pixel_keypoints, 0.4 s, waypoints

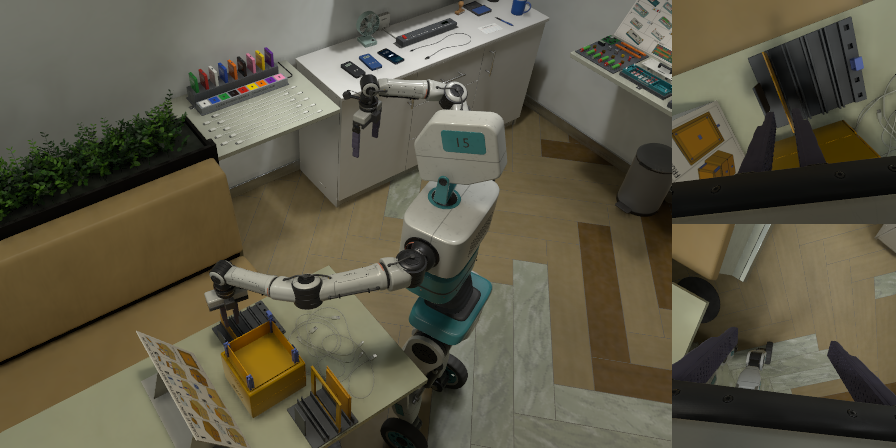R 111 -300 2381, -2 69 72, 55 -60 59, 128. L -350 325 2126, -1 68 73, 91 -29 28, 24. Base. Camera 1906, 2 -69 -72

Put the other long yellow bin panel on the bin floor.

R530341500518395500538364500 L390614518400642519388650516
